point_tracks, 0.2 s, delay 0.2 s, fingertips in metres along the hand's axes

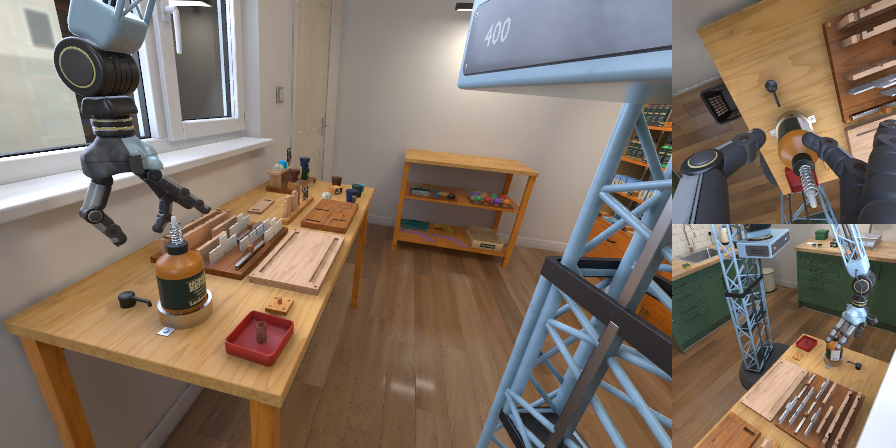R -384 8 602, -4 91 41, 59 -31 74, 48, tips 0 -36 176, 30 121 160, 0 35 178, -30 125 157. Camera 454, 7 -92 -38
0: (122.7, 166.2, 0.553)
1: (118.3, 232.9, 0.577)
2: (155.5, 221.8, 0.627)
3 thumb: (0.000, -0.036, 0.176)
4 index: (0.030, 0.121, 0.160)
5 middle: (0.000, 0.035, 0.178)
6 ring: (-0.030, 0.125, 0.157)

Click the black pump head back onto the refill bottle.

0: (108.0, 211.2, 0.592)
1: (104.1, 271.8, 0.616)
2: (140.3, 258.5, 0.667)
3 thumb: (0.000, -0.037, 0.176)
4 index: (0.030, 0.125, 0.156)
